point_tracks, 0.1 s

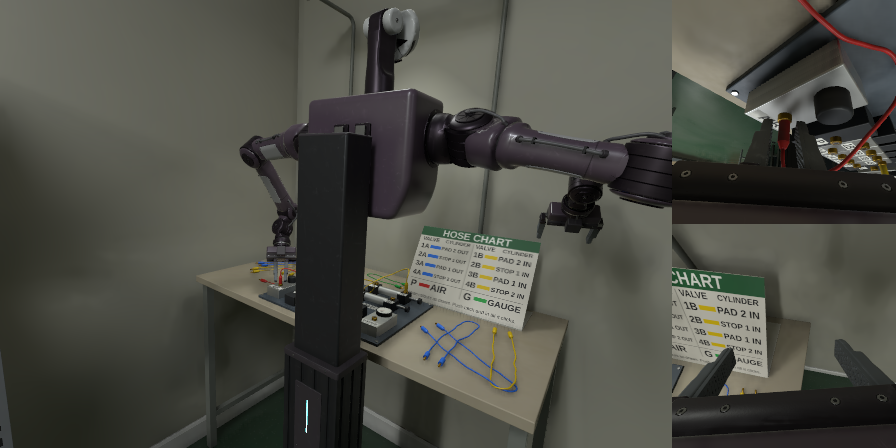R 651 35 973, 26 60 76, 91 10 -39, 110. L -208 204 1276, 4 90 -44, 99 2 12, 24. Base. Camera 1339, 4 -99 -16
0: (574.1, 208.6, 0.883)
1: (536.6, 232.5, 0.999)
2: (590.2, 237.8, 0.948)
10: (280.7, 247.6, 1.329)
11: (285.6, 277.3, 1.279)
12: (273.6, 277.3, 1.274)
base: (0.000, 0.000, 0.000)

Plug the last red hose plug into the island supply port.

0: (574.2, 208.7, 0.883)
1: (536.6, 232.5, 0.999)
2: (590.2, 237.9, 0.948)
10: (280.7, 247.2, 1.330)
11: (285.6, 276.9, 1.280)
12: (273.7, 276.9, 1.275)
